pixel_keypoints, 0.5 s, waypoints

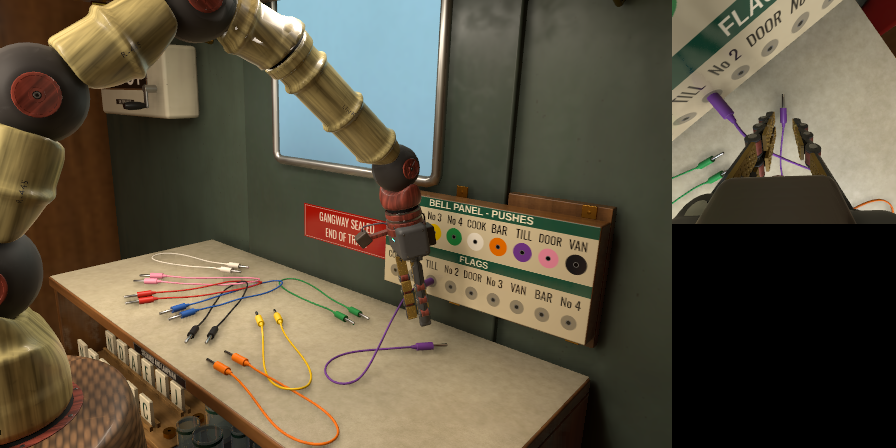R 159 163 978, 20 94 28, 17 25 -95, 28. Base. Camera 486, 1 -97 -25

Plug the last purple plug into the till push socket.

R574588515581664514588682515 B500500500
